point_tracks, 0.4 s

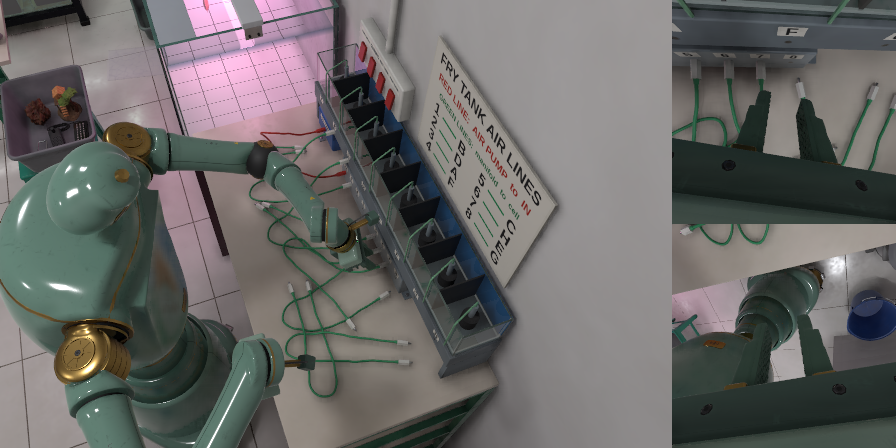R -148 286 1109, -11 29 95, 30 92 -25, 26. L 79 85 1368, 50 40 77, 14 84 -52, 26. Base. Camera 1351, 2 -53 -85
0: (258.3, 365.6, 0.995)
1: (256.6, 357.2, 1.115)
2: (263.0, 380.5, 1.103)
10: (343.6, 239.6, 1.275)
11: (369.5, 266.5, 1.356)
12: (366.2, 249.8, 1.380)
base: (0.000, 0.000, 0.000)

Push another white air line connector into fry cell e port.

0: (258.3, 365.4, 0.995)
1: (256.6, 357.2, 1.115)
2: (263.0, 380.4, 1.103)
10: (339.5, 244.6, 1.250)
11: (359.0, 283.3, 1.315)
12: (365.9, 267.0, 1.338)
